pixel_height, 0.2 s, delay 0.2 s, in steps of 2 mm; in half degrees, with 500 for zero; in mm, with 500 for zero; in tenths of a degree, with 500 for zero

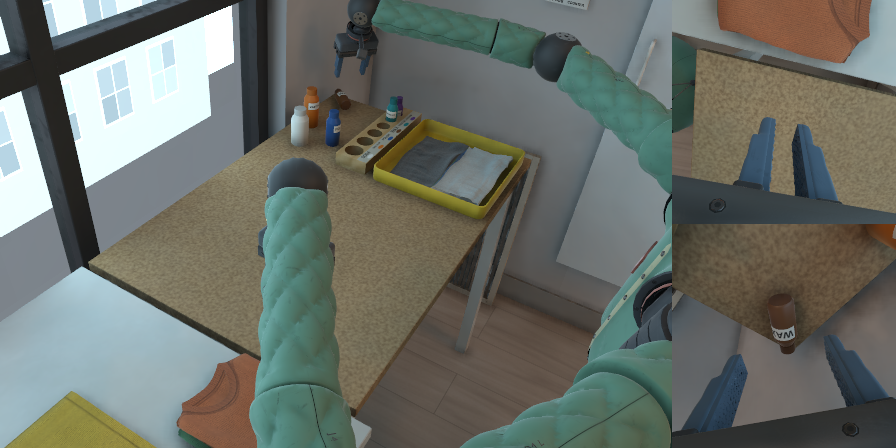R 86 749 1665, -10 95 29, -94 1 -34, 66. L -22 709 714, 0 100 0, -85 0 52, 16. Base. Camera 1661, 4 62 79, 100 -6 0

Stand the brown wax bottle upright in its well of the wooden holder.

R348075446500504501500 L294294476 B500500500
